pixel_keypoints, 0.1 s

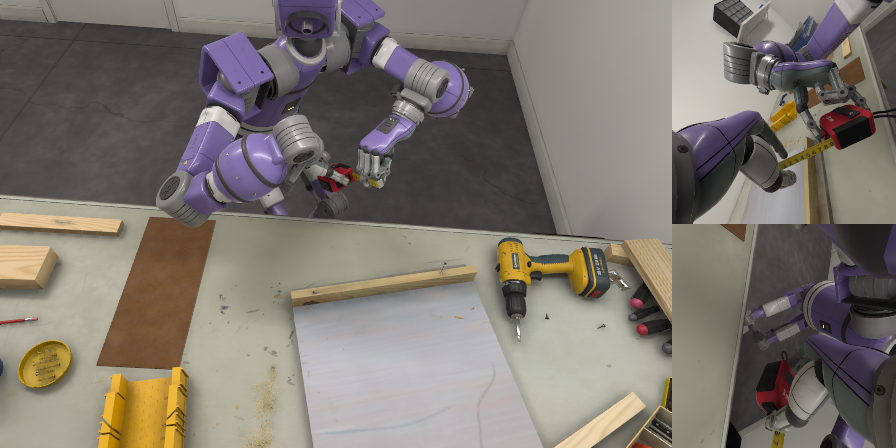R -5 -109 1046, 67 36 65, -54 -37 76, 48, tips 14 4 124, 15 89 125, 6 45 63, -10 43 55. L 81 -92 970, -2 86 51, 82 -27 50, 11, tips 15 -29 125, 15 -66 126, 6 -44 74, -10 -40 66. Camera 951, 4 -61 -79

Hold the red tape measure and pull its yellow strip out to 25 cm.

R458390500503431505491421494t503542493i504460492m500500500r500500500 L541351500541432497534435502t500493500i500506500m500500500r500500500
